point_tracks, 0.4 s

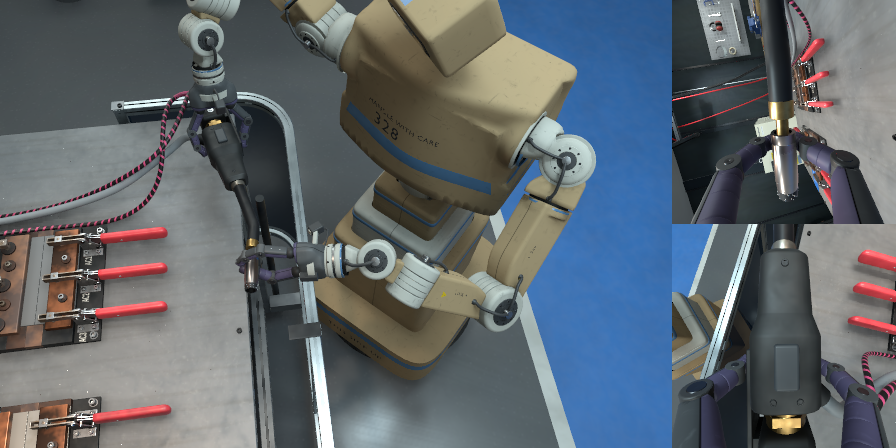R -234 -161 1254, 5 78 62, -95 24 -22, 64, tips 0 -42 146, 0 39 147. L -162 73 1080, -99 5 13, 14 60 79, 6, tips 0 13 145, 0 -9 145. Camera 1163, 2 -50 -87
0: (211.3, 91.4, 1.180)
1: (241.8, 140.5, 1.264)
2: (201.4, 149.1, 1.245)
3: (0.000, -0.042, 0.146)
4: (0.000, 0.039, 0.147)
10: (310.4, 261.0, 1.064)
11: (245.8, 267.8, 1.090)
12: (242.1, 259.9, 1.070)
13: (0.000, 0.013, 0.145)
14: (0.000, -0.009, 0.145)

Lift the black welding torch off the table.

0: (211.7, 89.4, 1.176)
1: (238.2, 139.8, 1.258)
2: (204.7, 146.4, 1.243)
3: (0.000, -0.005, 0.135)
4: (0.000, -0.015, 0.122)
10: (307.8, 267.9, 1.067)
11: (243.4, 276.0, 1.101)
12: (237.3, 256.6, 1.052)
13: (0.000, 0.031, 0.146)
14: (0.000, -0.027, 0.146)
